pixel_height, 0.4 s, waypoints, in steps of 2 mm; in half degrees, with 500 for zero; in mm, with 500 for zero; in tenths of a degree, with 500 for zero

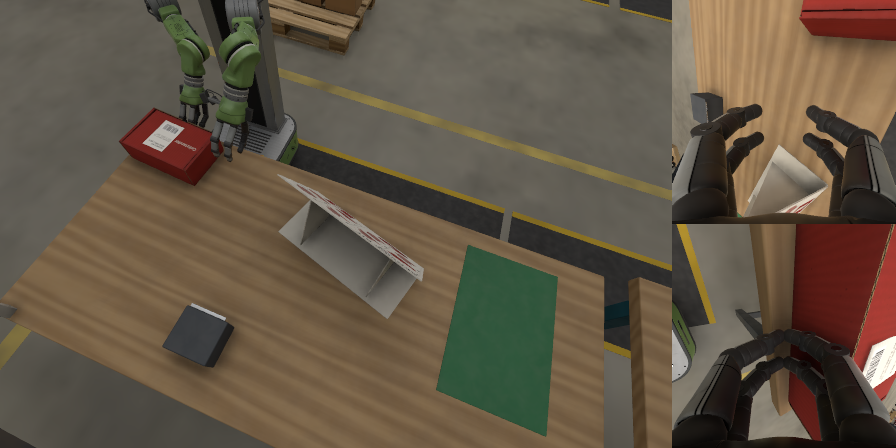R -469 891 825, -20 87 -45, -33 -49 -80, 0, tips 18 -6 146, 18 7 146, -18 5 146, -18 -7 147. L -268 719 587, -26 86 -43, 21 49 85, 48, tips 19 32 147, 18 -32 147, -18 -32 147, -18 32 147. Base. Camera 1716, 4 89 45, 100 -4 0

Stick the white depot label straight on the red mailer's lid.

R190131413500500500500t500503499i500495498m500495498r500505498 L228149498500500500499t500500500i500501500m500500500r500500500 B500500500
